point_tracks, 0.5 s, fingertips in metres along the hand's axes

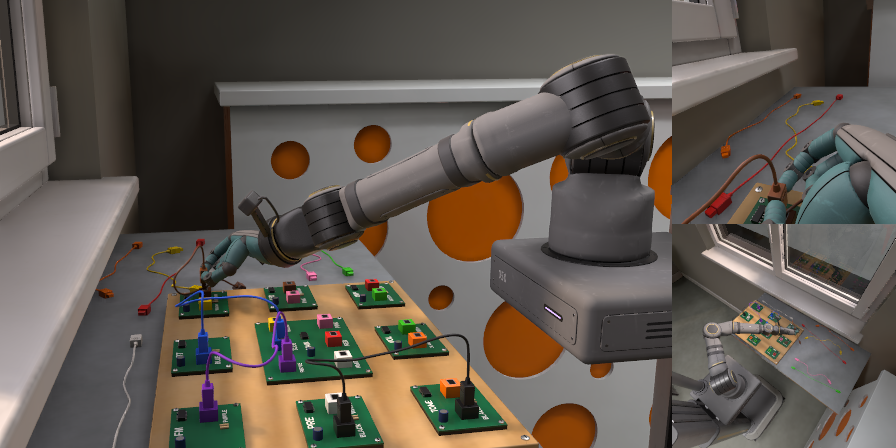R -177 72 984, -78 63 3, -19 -28 94, 3, tips 15 27 90, 16 49 91, 6 38 53. Base. Camera 1133, -1 -98 -22
0: (271.3, 220.4, 0.980)
1: (200.7, 280.9, 0.973)
2: (200.3, 274.7, 0.995)
3 thumb: (0.015, 0.027, 0.090)
4 index: (0.016, 0.049, 0.091)
5 middle: (0.006, 0.038, 0.053)
base: (0.000, 0.000, 0.000)

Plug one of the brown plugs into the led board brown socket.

0: (271.8, 223.1, 0.981)
1: (201.1, 283.2, 0.974)
2: (200.7, 277.8, 0.993)
3 thumb: (0.015, 0.031, 0.089)
4 index: (0.016, 0.044, 0.089)
